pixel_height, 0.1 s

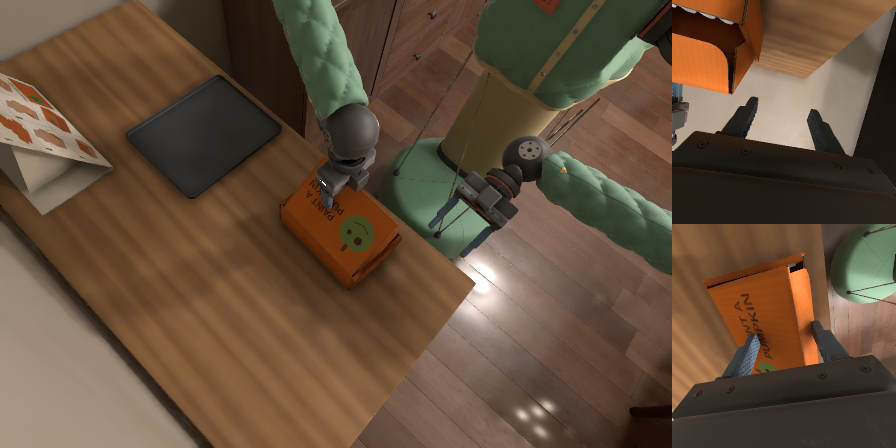R 94 727 420, 5 100 5, 72 -8 69, 73. L 297 692 310, -66 41 -63, 70 1 -72, 70. Base. Camera 866, 10 90 42, 99 -11 0

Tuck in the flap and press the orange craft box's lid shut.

R340192132493500508496 L448236174500500500500 B500500500
